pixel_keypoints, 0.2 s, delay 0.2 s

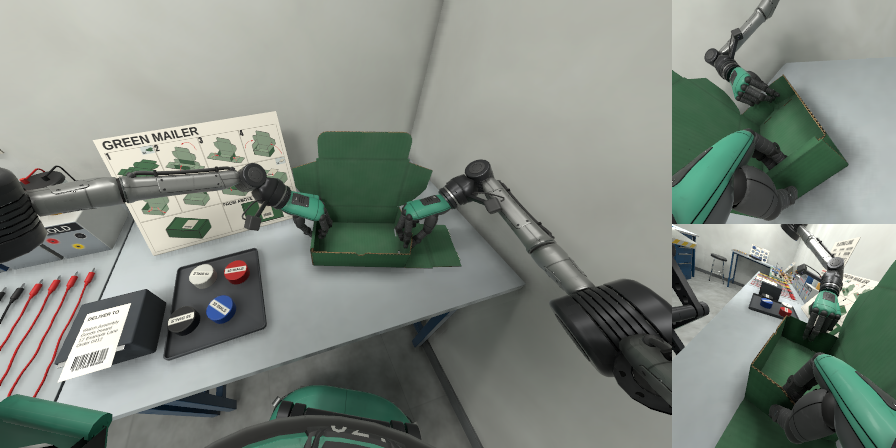R 187 47 583, -20 84 51, -98 -16 -12, 0, tips 19 39 123, 22 51 126, 5 46 122, -10 40 60, -17 32 69. L -53 25 604, 13 60 79, -99 8 10, 8, tips 15 -34 125, 23 -58 124, 6 -57 124, -10 -43 56, -22 -42 51. Base. Head 8 42. Camera 510, -1 -67 -74

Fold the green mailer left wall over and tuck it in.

R587469518573530512566529512t501533482i496479490m500488493r500500500l500501502 L470472528476519513484519515t506462481i498514494m499518490r500501501l501501501 B500500500
